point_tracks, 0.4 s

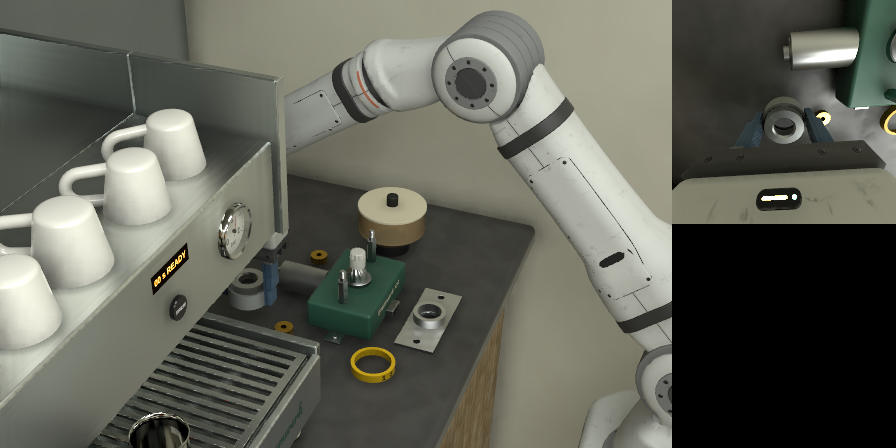R -123 92 1372, 1 84 54, 92 20 -33, 57. Base. Camera 864, 0 -84 -54
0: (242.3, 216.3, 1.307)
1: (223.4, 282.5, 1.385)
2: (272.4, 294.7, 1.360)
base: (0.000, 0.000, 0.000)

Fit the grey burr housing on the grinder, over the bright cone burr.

0: (314.3, 167.3, 1.282)
1: (294.0, 238.1, 1.358)
2: (338.7, 248.3, 1.336)
